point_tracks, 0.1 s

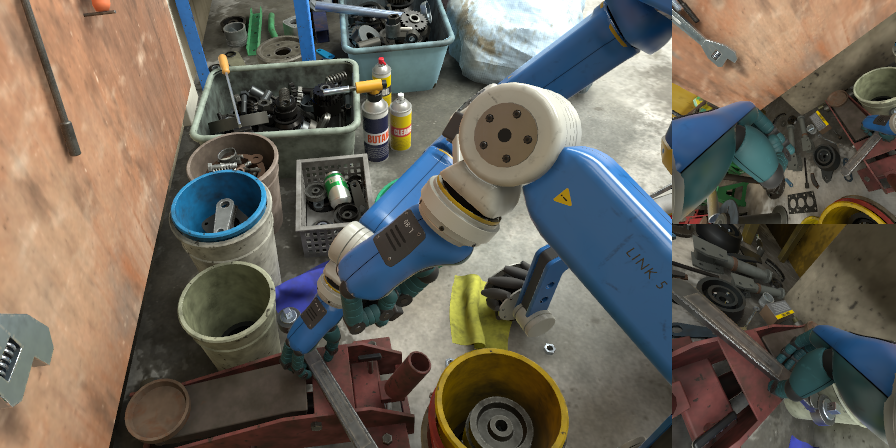R -30 227 875, 9 68 73, -86 42 -28, 29, tips 15 29 125, 24 73 125, 6 73 125. L 45 90 510, 9 68 73, 94 -29 16, 0, tips 21 -44 80, 17 -48 125, 6 -44 74. Camera 936, -8 -68 -73
0: (307.6, 320.2, 0.788)
1: (329.7, 352.6, 0.882)
2: (304.0, 367.1, 0.868)
3: (0.015, 0.029, 0.125)
4: (0.024, 0.073, 0.125)
5: (0.006, 0.073, 0.125)
10: (378.7, 233.4, 0.423)
11: (391.5, 313.1, 0.512)
12: (372.4, 319.7, 0.509)
13: (0.021, -0.044, 0.080)
14: (0.017, -0.048, 0.125)
15: (0.006, -0.044, 0.074)

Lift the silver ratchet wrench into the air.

0: (307.8, 320.7, 0.789)
1: (325.4, 355.5, 0.881)
2: (308.4, 365.0, 0.872)
3: (0.017, 0.047, 0.119)
4: (0.023, 0.065, 0.123)
5: (0.006, 0.066, 0.123)
10: (378.5, 233.7, 0.424)
11: (391.3, 313.3, 0.512)
12: (372.1, 319.9, 0.509)
15: (0.006, -0.043, 0.074)
